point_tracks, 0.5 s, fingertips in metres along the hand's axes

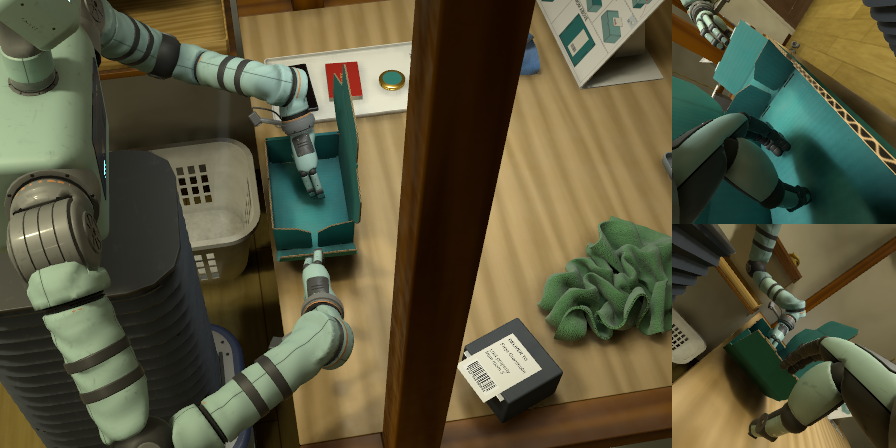R -29 103 1413, 8 15 98, -12 -98 16, 65, tips 13 0 104, 18 75 105, 4 80 105. L -47 -79 1661, 19 58 79, -27 -75 61, 46, tips 10 -9 104, 17 -66 105, 4 -69 105. Base. Camera 2082, -1 -61 -79
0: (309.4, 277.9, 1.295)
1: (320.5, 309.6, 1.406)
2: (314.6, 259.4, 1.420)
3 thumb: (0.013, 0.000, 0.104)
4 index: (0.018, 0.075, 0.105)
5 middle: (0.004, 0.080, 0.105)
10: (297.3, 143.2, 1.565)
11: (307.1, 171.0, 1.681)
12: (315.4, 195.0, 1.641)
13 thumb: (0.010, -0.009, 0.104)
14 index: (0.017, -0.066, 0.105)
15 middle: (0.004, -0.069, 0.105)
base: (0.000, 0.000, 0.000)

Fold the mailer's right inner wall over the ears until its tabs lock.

0: (299.3, 273.4, 1.326)
1: (319.0, 292.2, 1.439)
2: (312.4, 260.3, 1.447)
3 thumb: (0.014, 0.024, 0.104)
4 index: (0.017, 0.061, 0.105)
5 middle: (0.004, 0.068, 0.105)
10: (297.7, 145.6, 1.574)
11: (307.2, 173.6, 1.689)
12: (315.5, 197.6, 1.648)
13 thumb: (0.013, -0.010, 0.105)
14 index: (0.018, -0.069, 0.106)
